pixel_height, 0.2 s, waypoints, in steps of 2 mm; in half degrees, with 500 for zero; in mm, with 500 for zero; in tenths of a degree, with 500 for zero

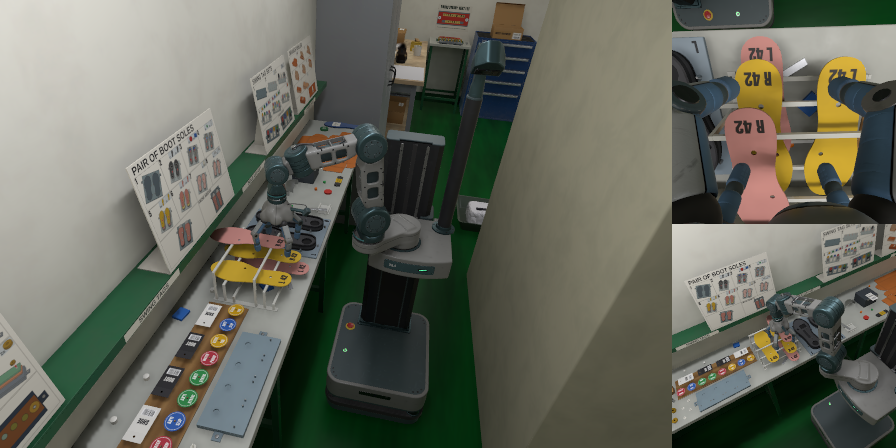R -149 839 1116, -1 100 0, -85 -1 -53, 121, tips 0 -70 157, 70 0 157, 0 70 157, -70 0 157. Base. Camera 1855, 3 56 83, 100 -5 0

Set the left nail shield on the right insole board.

R283249506500499499501t500500500i501500500m500501500r500500500 B500500500
